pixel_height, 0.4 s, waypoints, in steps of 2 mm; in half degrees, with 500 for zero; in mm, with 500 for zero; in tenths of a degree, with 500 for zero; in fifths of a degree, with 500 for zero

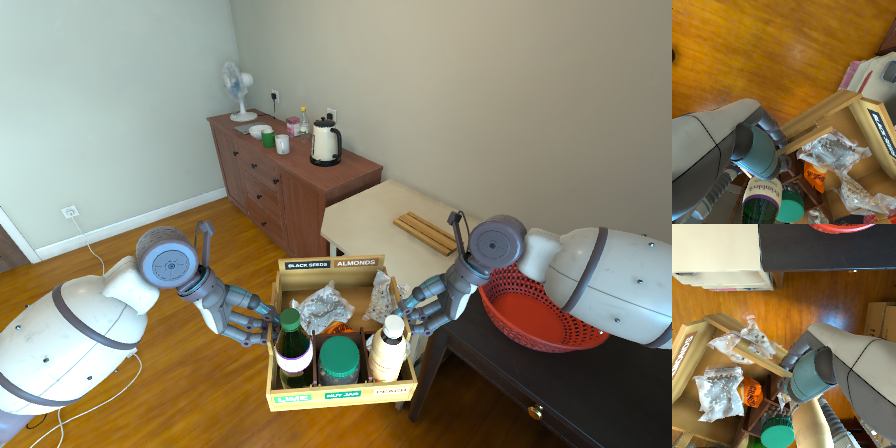R 136 538 412, -88 48 -9, 48 88 2, 4, tips 20 52 151, 29 75 154, 5 78 154. L -130 534 394, 88 47 6, 47 -88 4, 6, tips 20 -49 152, 28 -74 153, 4 -76 153. Base. Head 8 36. Camera 1541, 0 59 81, 100 0 0

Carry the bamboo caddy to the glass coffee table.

R402312505499501501496t506525489i500479491m501487495 L270319506500500499495t503477491i501521491m501513494 B501500506
